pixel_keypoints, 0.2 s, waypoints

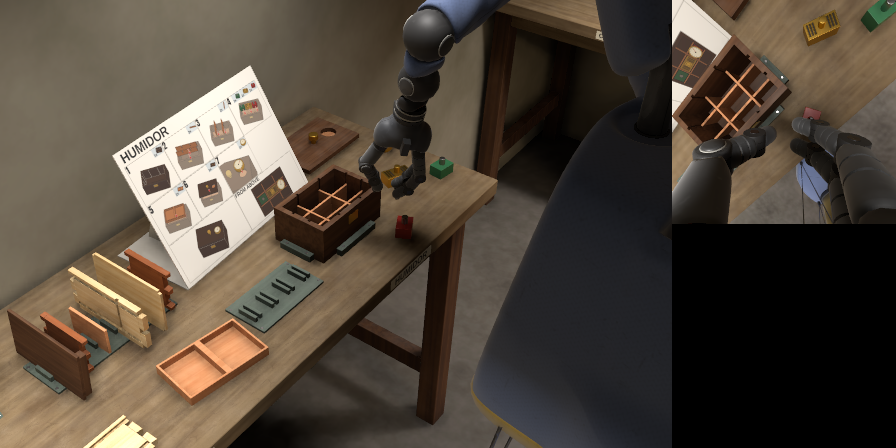R 106 -81 1787, -17 68 71, 98 9 15, 18, tips 0 -21 176, 15 20 178, -15 19 178. Base. Camera 1175, 0 -79 -62

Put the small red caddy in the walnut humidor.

R567372510556443507572445503t500500500i500499500m500499500 B500500500
